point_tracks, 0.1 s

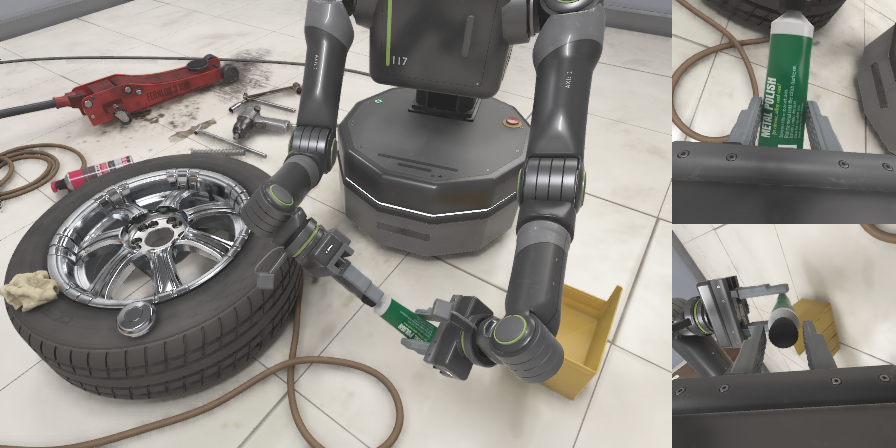R 53 112 695, 75 64 15, -31 15 94, 38. L 133 173 710, -48 11 87, 49 -79 37, 44. Camera 868, -4 -73 -68
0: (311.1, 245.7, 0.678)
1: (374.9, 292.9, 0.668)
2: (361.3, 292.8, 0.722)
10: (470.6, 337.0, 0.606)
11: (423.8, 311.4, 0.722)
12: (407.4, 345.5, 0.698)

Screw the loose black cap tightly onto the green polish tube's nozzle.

0: (310.0, 246.9, 0.679)
1: (377.7, 287.7, 0.673)
2: (358.5, 298.4, 0.717)
10: (470.7, 337.0, 0.605)
11: (423.1, 312.8, 0.720)
12: (408.2, 343.8, 0.699)
